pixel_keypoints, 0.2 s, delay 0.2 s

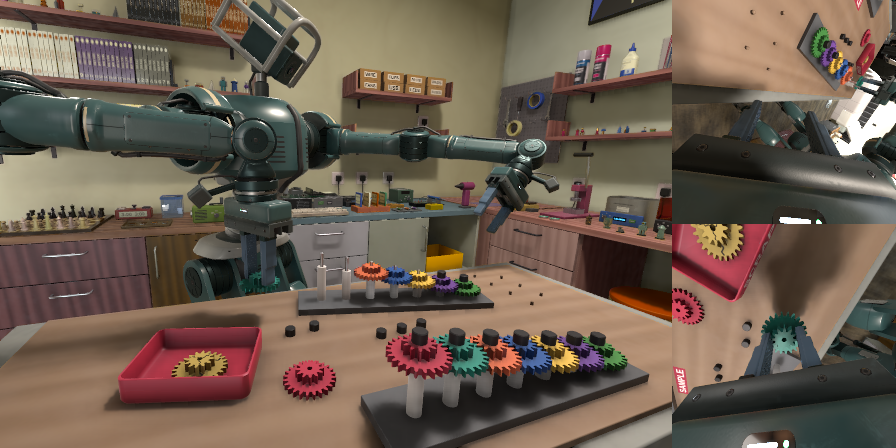R -124 80 526, -1 98 22, -78 -14 60, 32. L 361 -11 780, -61 78 -16, -65 -60 -46, 60. Base. Camera 278, 2 -98 -20

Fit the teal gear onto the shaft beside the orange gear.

R466405532471515549462513511 L674435500641476500655506500 B500500500
